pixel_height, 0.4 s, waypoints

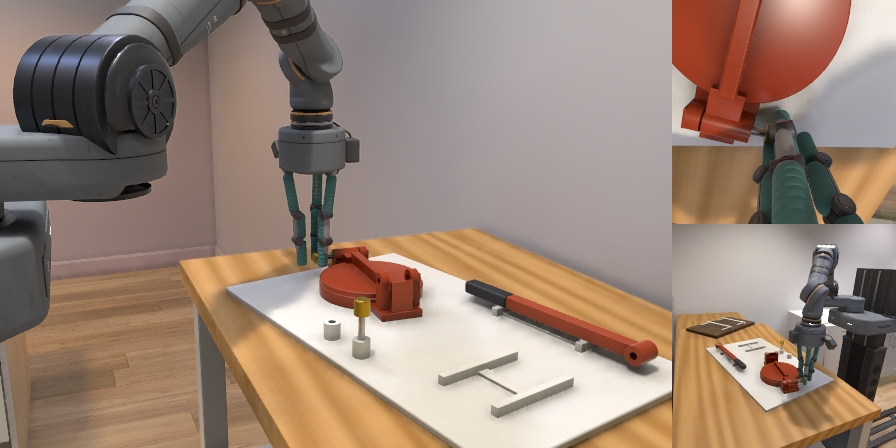R -35 310 1005, 0 100 0, -18 0 -98, 21. Base. Camera 353, 0 25 97, 100 0 0

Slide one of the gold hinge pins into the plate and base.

R318254044500500499490 B500500500
